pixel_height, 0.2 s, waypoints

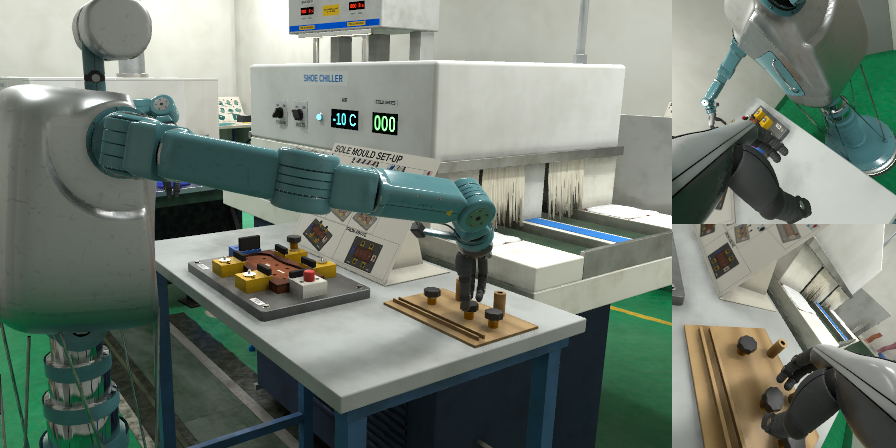R 250 396 1112, 0 100 0, 45 0 89, 45, tips 15 17 124, 24 76 125, 6 76 125. L -432 289 1634, 0 100 0, -40 0 92, 64, tips 15 -7 124, 21 -87 126, 4 -86 125. Base. Camera 442, 0 23 97, 100 -1 0

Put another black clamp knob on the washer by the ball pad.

R469301038500500500483t500511500i500490500m500489500 L168188153500500500501t500500500i500500500m500500500 B500500500
